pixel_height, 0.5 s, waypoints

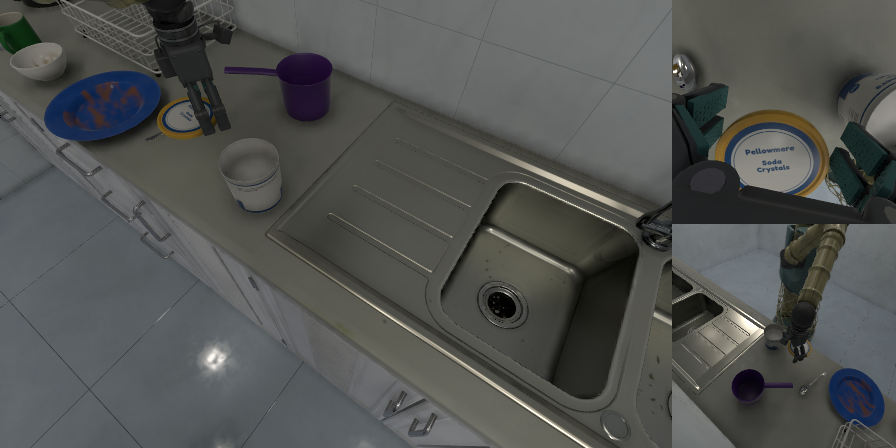R -249 433 548, 1 100 1, 42 1 -91, 110. Camera 557, 0 84 55, 100 0 0

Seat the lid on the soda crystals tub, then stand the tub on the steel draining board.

R225110156499459500494
